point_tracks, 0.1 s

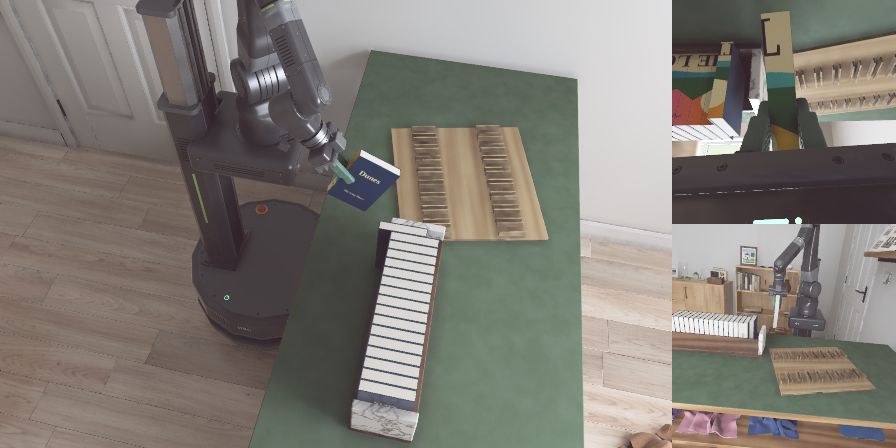R 32 -119 1433, 59 58 57, 15 -77 62, 24. Base. Camera 1281, 0 -60 -80
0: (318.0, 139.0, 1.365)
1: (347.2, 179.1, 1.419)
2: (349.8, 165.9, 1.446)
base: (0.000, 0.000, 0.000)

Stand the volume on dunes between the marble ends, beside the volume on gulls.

0: (302.9, 154.1, 1.366)
1: (339.0, 187.5, 1.417)
2: (340.5, 181.3, 1.429)
